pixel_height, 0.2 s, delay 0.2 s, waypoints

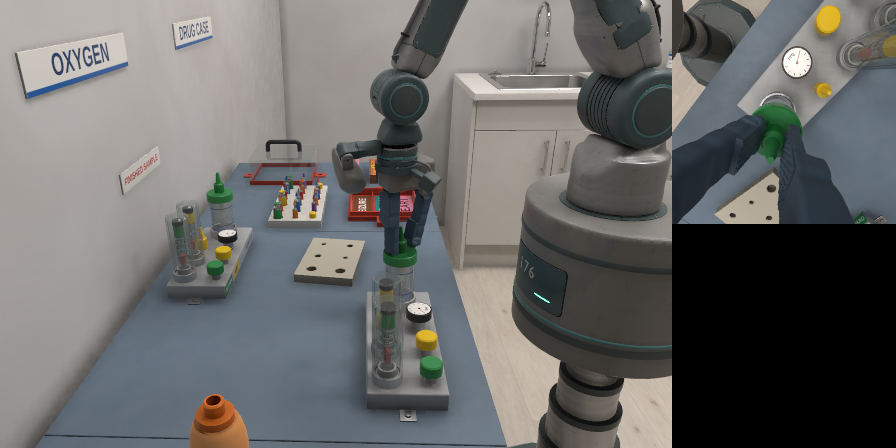R 92 399 834, 0 100 0, -92 0 -38, 20. Base. Camera 549, -1 40 92, 100 2 0

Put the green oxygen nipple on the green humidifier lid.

R394244149500500499510 B500499500
